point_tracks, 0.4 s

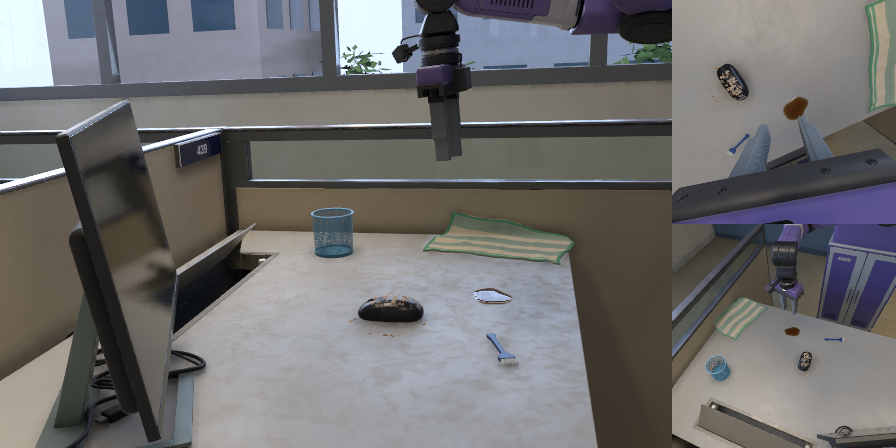R 191 -123 1214, 12 97 20, 49 -23 84, 40. Camera 1184, -5 -97 -23
0: (441.4, 78.7, 1.190)
1: (441.2, 153.1, 1.189)
2: (454.1, 147.9, 1.239)

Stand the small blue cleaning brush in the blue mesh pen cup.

0: (448.5, 103.4, 1.156)
1: (448.3, 179.7, 1.148)
2: (470.1, 174.1, 1.189)
